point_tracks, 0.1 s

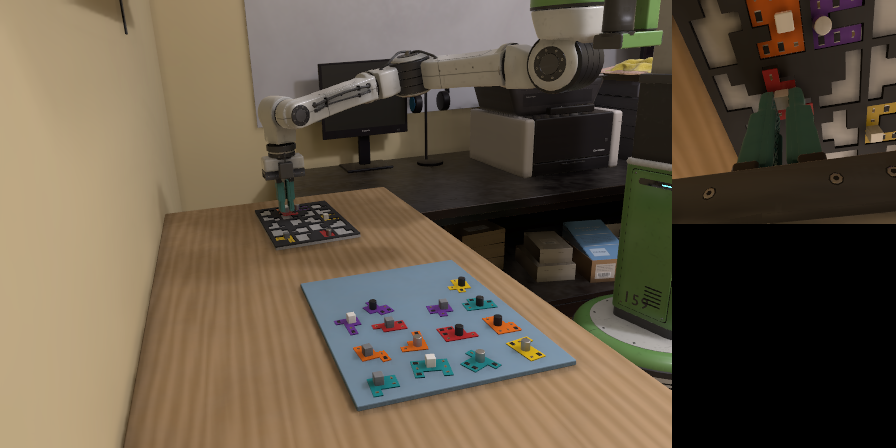R -120 -44 1314, 6 95 31, 96 -14 26, 11. Base. Camera 404, -6 -95 -32
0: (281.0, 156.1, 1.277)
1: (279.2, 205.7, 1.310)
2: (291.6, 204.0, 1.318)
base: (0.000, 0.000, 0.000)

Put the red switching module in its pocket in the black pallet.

0: (281.3, 160.2, 1.280)
1: (280.3, 209.5, 1.313)
2: (291.0, 208.0, 1.320)
